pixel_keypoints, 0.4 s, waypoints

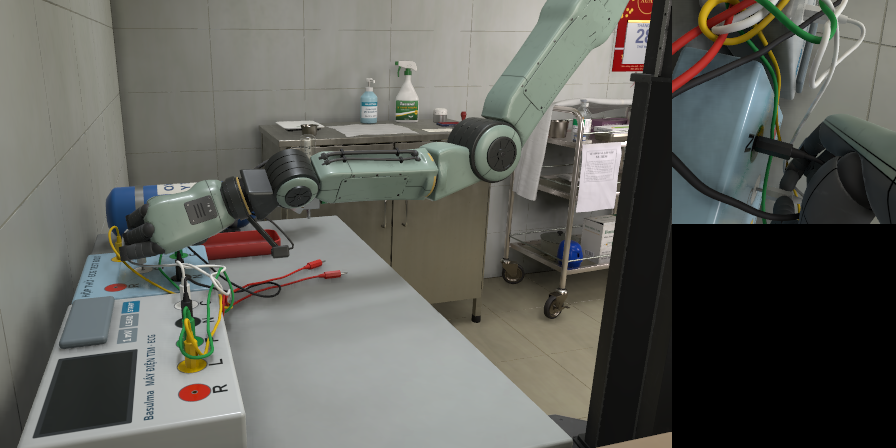R -303 40 895, -79 29 54, -52 17 -84, 0, tips 22 42 129, 25 67 131, 8 54 75, -14 52 67. Base. Camera 385, 0 -96 -29

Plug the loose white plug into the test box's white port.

R351506501t502514494i502487493m500500499r500500501 B500500500
